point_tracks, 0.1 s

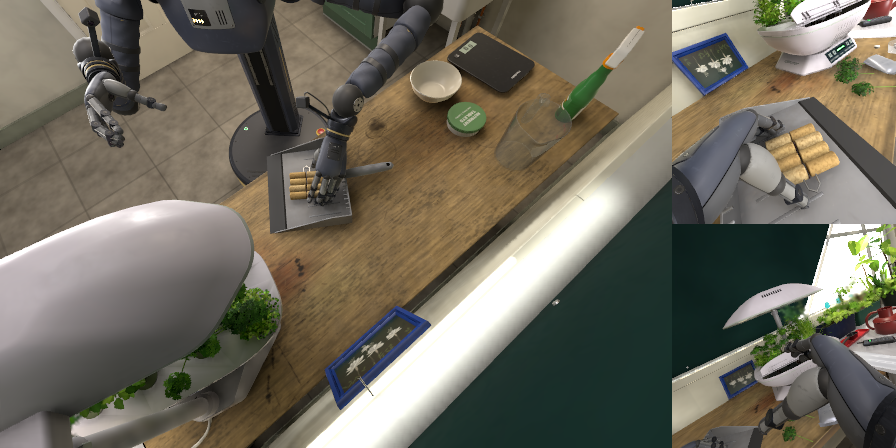R -398 -214 607, 86 50 10, -32 68 -66, 96, tips 15 -12 123, 21 106 124, 4 106 125, -13 107 122, -28 104 102. L -60 -113 802, -38 42 82, 0 -89 45, 96, tips 15 11 124, 22 -103 125, 3 -105 126, -13 -106 122, -28 -103 103. Camera 1470, -6 -37 -93
0: (83.1, 85.1, 0.594)
1: (159.2, 105.6, 0.645)
2: (116.1, 131.1, 0.568)
3: (0.015, -0.012, 0.123)
4: (0.021, 0.106, 0.124)
5: (0.004, 0.106, 0.125)
6: (-0.013, 0.107, 0.122)
7: (-0.028, 0.104, 0.102)
10: (328.8, 153.6, 0.703)
11: (313.2, 163.5, 0.828)
12: (311.7, 199.4, 0.775)
13: (0.015, 0.011, 0.124)
14: (0.022, -0.103, 0.125)
15: (0.003, -0.105, 0.126)
16: (-0.013, -0.106, 0.122)
17: (-0.028, -0.103, 0.103)

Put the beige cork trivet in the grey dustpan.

10: (328.8, 153.5, 0.702)
11: (313.2, 163.5, 0.827)
12: (311.7, 199.3, 0.775)
13: (0.015, 0.011, 0.123)
14: (0.021, -0.105, 0.124)
15: (0.004, -0.107, 0.126)
16: (-0.013, -0.107, 0.122)
17: (-0.028, -0.105, 0.103)
